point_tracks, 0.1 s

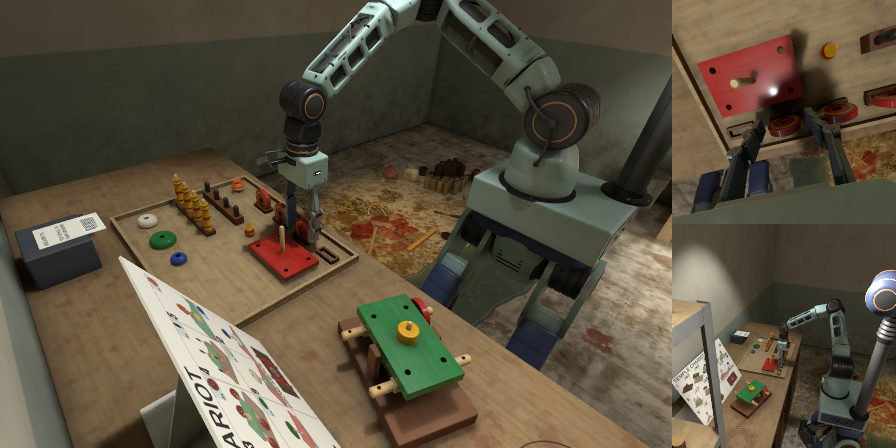R -77 4 852, -6 83 56, -67 -45 59, 70. Base. Camera 535, 4 -82 -56
0: (301.4, 177.5, 0.785)
1: (313.6, 233.8, 0.826)
2: (289.4, 216.0, 0.879)
base: (0.000, 0.000, 0.000)

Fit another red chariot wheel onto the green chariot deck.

0: (301.4, 177.4, 0.784)
1: (309.9, 230.9, 0.833)
2: (292.7, 218.3, 0.871)
